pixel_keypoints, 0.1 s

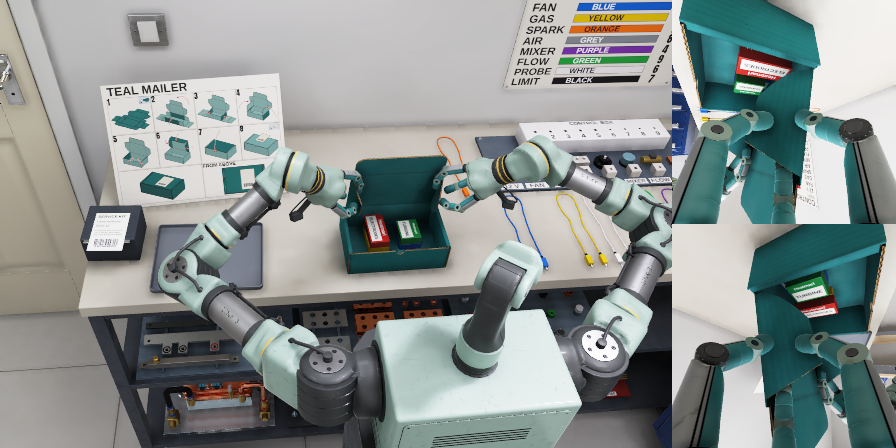R 246 -73 1450, -66 24 71, -65 29 -70, 26, tips 0 -21 146, 18 11 146, -18 10 146. L 31 -60 1427, 51 18 84, -81 -21 54, 26, tips 0 21 146, 17 -12 146, -18 -11 147. Base. Camera 1977, 4 -68 -73

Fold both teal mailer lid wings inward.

R652454498612460496602469501t500500500i500502501m503498498 L486469497505467499523478498t500500500i502497501m503502499 B500500500
